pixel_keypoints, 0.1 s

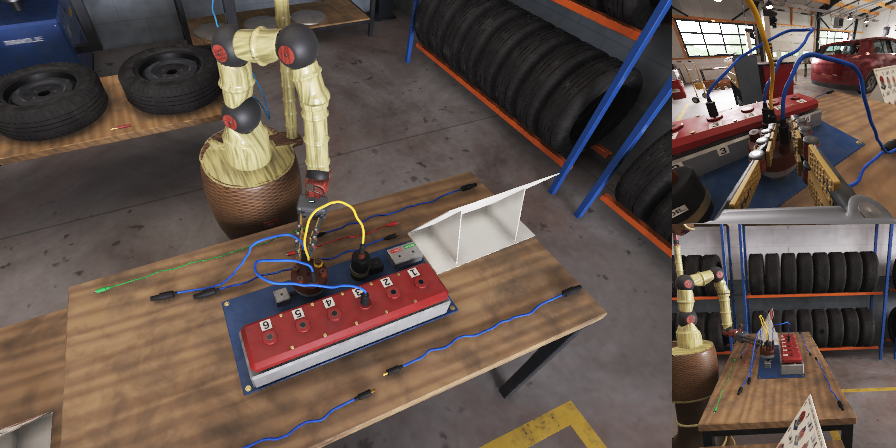R -93 72 1146, -13 86 -50, -99 -10 9, 23. Base. Camera 1059, 1 -66 -75

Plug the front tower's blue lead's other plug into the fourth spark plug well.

R475474511475525511462523511 B500500500
